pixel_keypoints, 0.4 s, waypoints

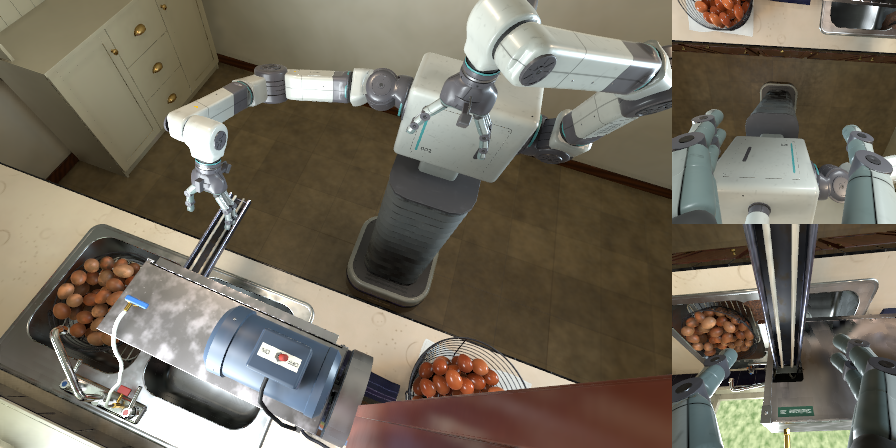R -344 -26 944, -20 76 62, 92 35 -14, 106, tips 0 -62 145, 12 61 147, -12 61 147. L 227 -174 701, -4 47 88, -94 -33 13, 126, tips 0 75 145, 12 -74 147, -12 -74 147. Camera 1163, 5 -47 -88

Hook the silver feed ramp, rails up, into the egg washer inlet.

R374418492357466489394487491t500499500i500500500m500500500 L632301499
